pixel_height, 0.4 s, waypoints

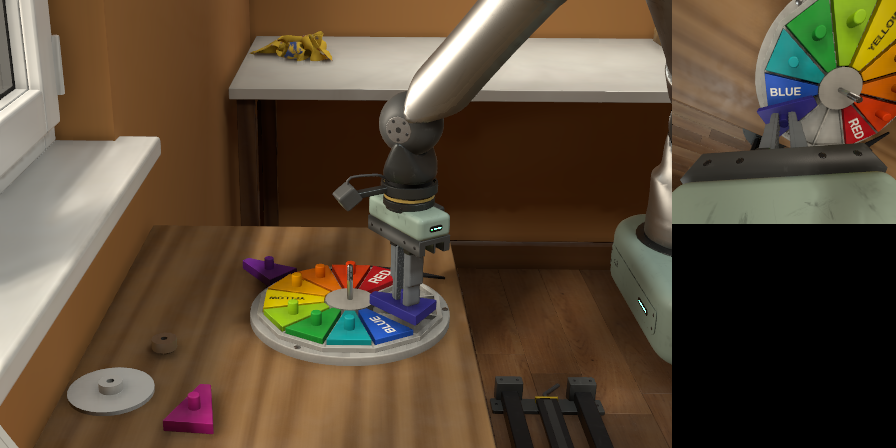R 91 537 1127, 0 100 0, -53 0 85, 13. Base. Camera 603, 0 37 93, 100 0 0

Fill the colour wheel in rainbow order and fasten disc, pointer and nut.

R405288061501495500487
